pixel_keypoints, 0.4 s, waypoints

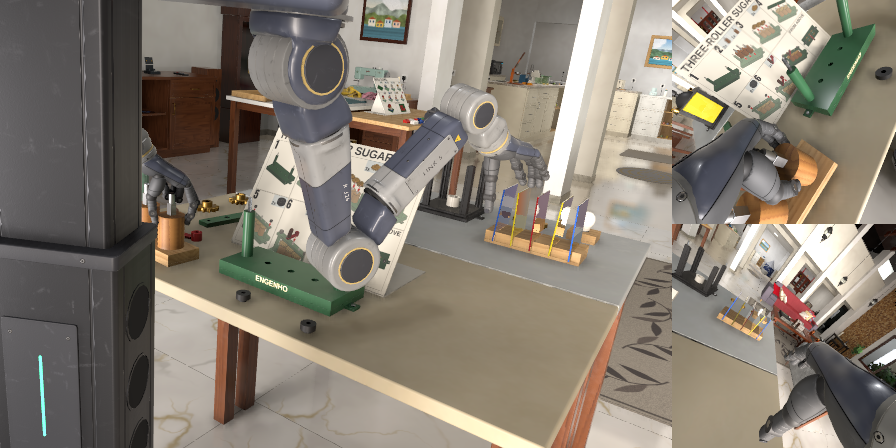R 319 -57 1078, 18 86 48, 74 -44 51, 96, tips 15 -12 123, 21 106 124, 4 106 125, -13 107 122, -28 104 102. L -349 -12 1234, -10 95 30, -89 5 -45, 48, tips 15 -14 125, 24 -77 125, 6 -77 125, -10 -40 60, -21 -39 54. Base. Camera 479, 10 -95 -30

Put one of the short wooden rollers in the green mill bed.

R667363500 L340391490326476493352475487t503463490i498518496m500518494r500499498l500500498 B500500500
